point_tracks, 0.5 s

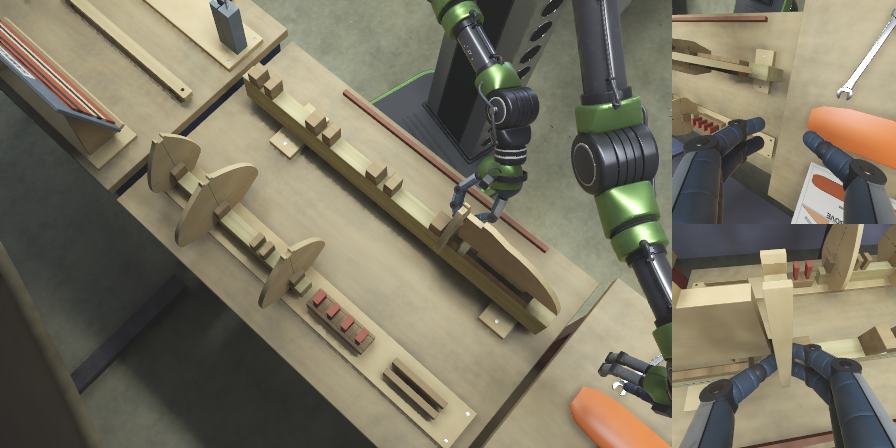R 260 -20 1317, -51 65 57, -69 -70 18, 6, tips 0 -12 144, 12 11 146, -12 11 146. L 497 268 1136, -31 4 95, 73 65 21, 41, tips 0 29 146, 12 -29 147, -12 -29 147. Base. Camera 1424, -1 -34 -94
0: (502.4, 172.1, 1.249)
1: (468.3, 217.8, 1.315)
2: (459.0, 208.8, 1.320)
3: (0.000, -0.012, 0.144)
4: (0.012, 0.011, 0.146)
5: (-0.012, 0.011, 0.146)
10: (674.8, 391.1, 1.022)
11: (630.8, 387.4, 1.143)
12: (608.4, 366.3, 1.130)
13: (0.000, 0.029, 0.146)
14: (0.012, -0.029, 0.147)
15: (-0.012, -0.029, 0.147)
base: (0.000, 0.000, 0.000)

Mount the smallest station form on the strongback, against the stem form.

0: (502.0, 173.1, 1.253)
1: (467.8, 218.4, 1.318)
2: (459.0, 210.0, 1.323)
3: (0.000, -0.014, 0.144)
10: (674.8, 391.0, 1.022)
11: (630.7, 387.3, 1.142)
12: (608.4, 366.3, 1.130)
13: (0.000, 0.030, 0.146)
14: (0.012, -0.028, 0.147)
15: (-0.012, -0.028, 0.147)
base: (0.000, 0.000, -0.001)
